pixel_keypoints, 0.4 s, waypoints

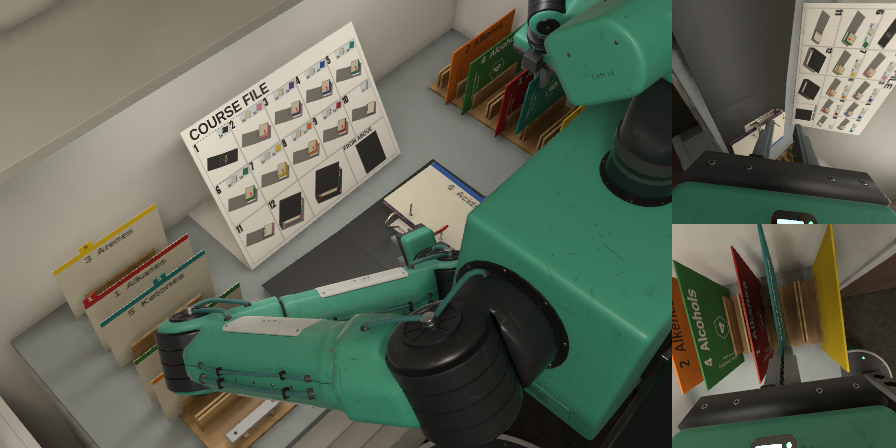R 406 -285 1552, 17 43 89, 70 58 -41, 2. L 112 43 1324, -27 -19 94, -34 -90 -28, 28. Base. Camera 2086, 0 -61 -79

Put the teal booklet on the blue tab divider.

R731167424716223432723231435 L592563499 B500500500
